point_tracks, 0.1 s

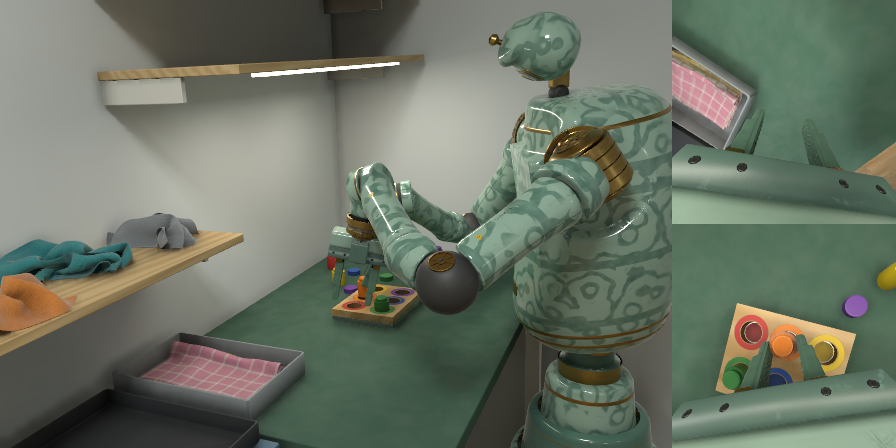R 72 130 1576, -36 91 22, 1 -23 97, 33. L 31 133 1248, -15 95 26, 98 18 -8, 51. Base. Camera 579, -5 -97 -24
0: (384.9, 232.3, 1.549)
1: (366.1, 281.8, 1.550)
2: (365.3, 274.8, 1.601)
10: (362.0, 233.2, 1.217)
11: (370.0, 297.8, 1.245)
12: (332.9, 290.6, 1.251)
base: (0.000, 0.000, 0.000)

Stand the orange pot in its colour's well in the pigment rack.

0: (384.6, 234.0, 1.552)
1: (365.7, 283.1, 1.556)
2: (365.0, 276.8, 1.601)
